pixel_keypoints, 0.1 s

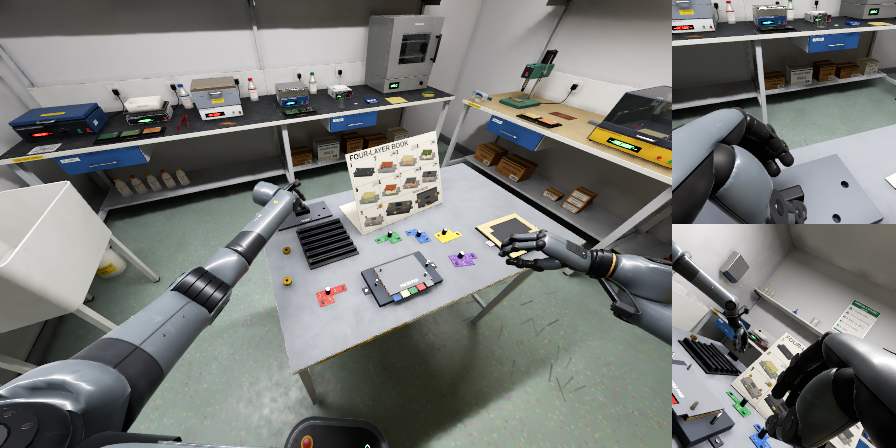R 441 83 571, -51 27 82, -60 -79 -12, 15, tips 17 31 124, 25 62 124, 6 62 124, -13 40 67. L -130 -80 882, 53 43 73, 38 65 -66, 36, tips 17 -21 123, 26 -73 125, 6 -73 124, -13 -40 67. Base. Head 3 45. Camera 632, 0 -71 -70

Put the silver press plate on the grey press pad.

R735534501t500500500i500500500m500499500r500500500 L445444503468476499463461507t500501500i500501500m500500500r500500500 B500500500 E499500
